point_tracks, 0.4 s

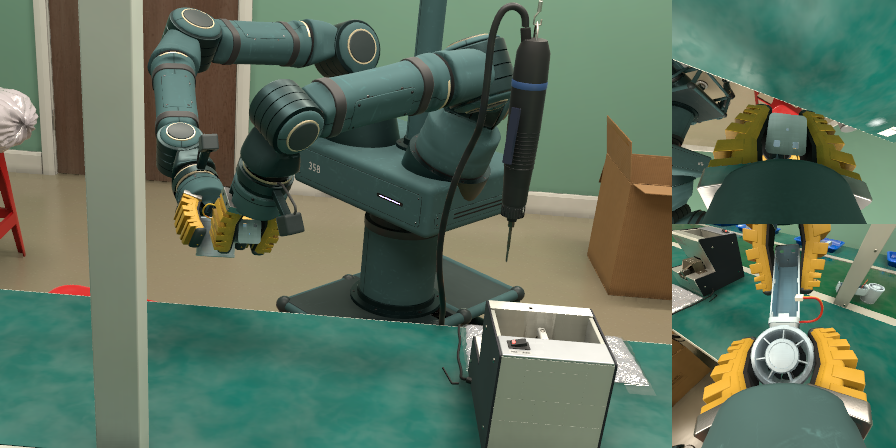R -161 17 1223, 39 66 -64, -82 -6 -57, 51. L -123 20 1142, -33 74 59, -90 -6 -44, 27. Camera 615, 7 -92 -38
0: (193.3, 180.7, 1.301)
1: (241.1, 236.5, 1.244)
2: (194.9, 233.6, 1.203)
10: (266.9, 166.6, 1.072)
11: (222.8, 237.8, 1.132)
12: (256.9, 239.7, 1.153)

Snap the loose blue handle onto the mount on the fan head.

0: (193.1, 180.6, 1.301)
1: (237.9, 236.3, 1.241)
2: (197.8, 233.7, 1.206)
10: (267.0, 166.5, 1.072)
11: (231.0, 238.1, 1.137)
12: (249.3, 239.1, 1.148)
